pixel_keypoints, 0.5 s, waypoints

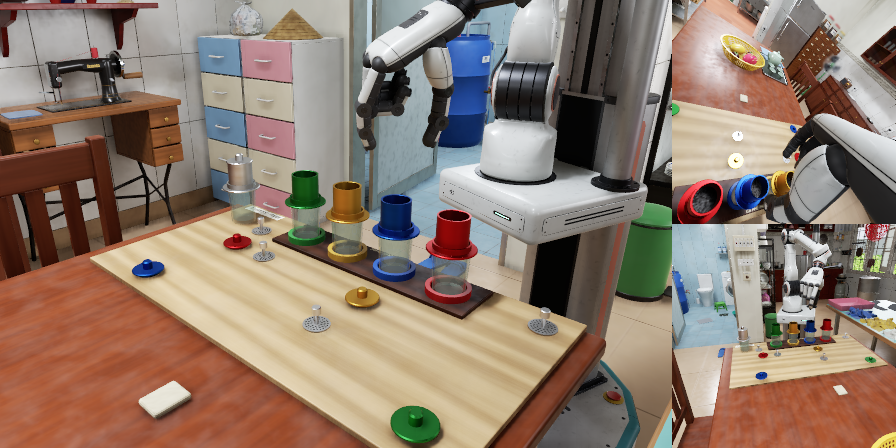R 97 -132 804, -1 89 45, -98 8 -18, 47, tips 21 20 176, 21 114 177, 9 62 105, -14 57 94, -30 56 84. Camera 1189, -1 -92 -38

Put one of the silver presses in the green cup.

R524271571529381574505384568t503517479i504477479m500500500r500500500l500501499
